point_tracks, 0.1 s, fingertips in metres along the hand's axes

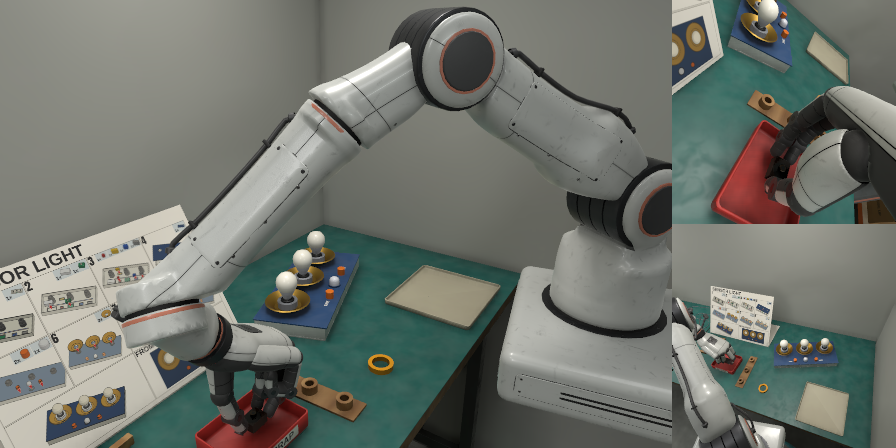R -126 284 761, 2 92 38, 57 -32 75, 27, tips 21 41 177, 34 89 178, 9 90 178, -14 61 79, -31 60 72. Base. Camera 594, -1 -93 -37
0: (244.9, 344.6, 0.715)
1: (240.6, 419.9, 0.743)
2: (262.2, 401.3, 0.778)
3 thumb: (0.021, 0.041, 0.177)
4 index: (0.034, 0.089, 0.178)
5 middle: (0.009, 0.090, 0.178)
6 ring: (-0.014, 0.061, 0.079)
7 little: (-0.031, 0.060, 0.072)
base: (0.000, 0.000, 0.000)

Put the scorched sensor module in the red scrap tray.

0: (245.7, 353.0, 0.721)
1: (244.5, 424.5, 0.754)
2: (259.2, 411.6, 0.779)
3 thumb: (0.022, 0.057, 0.173)
4 index: (0.032, 0.081, 0.176)
5 middle: (0.008, 0.084, 0.176)
6 ring: (-0.014, 0.062, 0.079)
